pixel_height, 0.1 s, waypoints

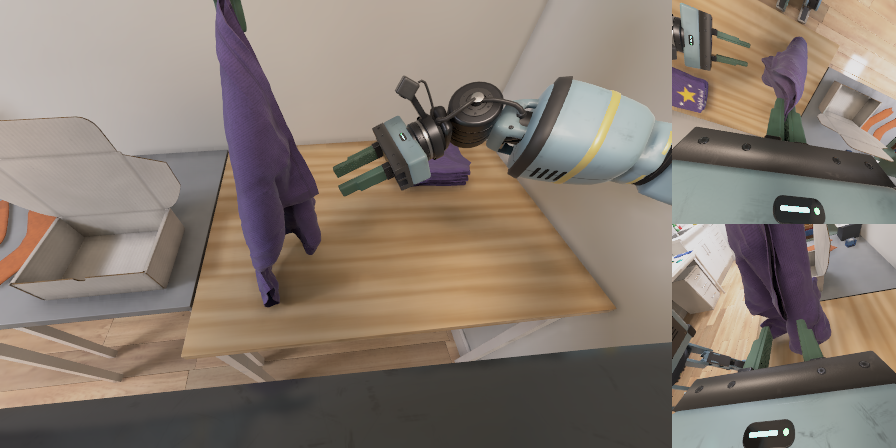R 14 293 323, -89 41 -19, -20 1 98, 35. L -106 81 331, 2 99 -10, -96 0 -27, 3. Base. Head -5 52. Camera 551, 0 79 62, 100 0 0

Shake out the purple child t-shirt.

R340178257501498502495 L231015470500500500497 E500499
